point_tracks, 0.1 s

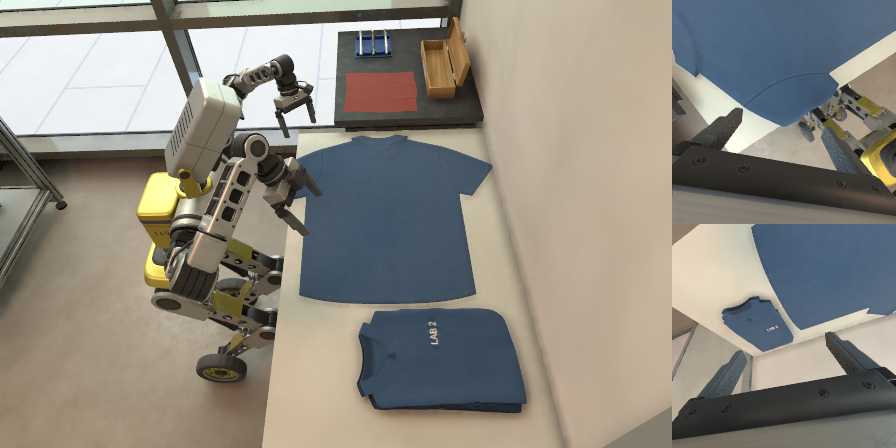R -60 -31 1058, 56 60 57, 23 -77 60, 110. L -123 -332 1556, 23 80 55, -71 52 -47, 110. Base. Camera 1959, -6 -62 -78
0: (276.5, 175.5, 0.990)
1: (301.6, 231.6, 1.020)
2: (316.3, 189.4, 1.097)
10: (288.9, 92.1, 1.490)
11: (284.3, 134.1, 1.526)
12: (313.0, 118.0, 1.586)
base: (0.000, 0.000, 0.000)

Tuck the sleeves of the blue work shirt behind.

0: (276.5, 175.5, 0.990)
1: (301.7, 231.7, 1.020)
2: (316.3, 189.5, 1.097)
10: (291.1, 98.1, 1.484)
11: (286.5, 140.3, 1.515)
12: (311.0, 123.7, 1.591)
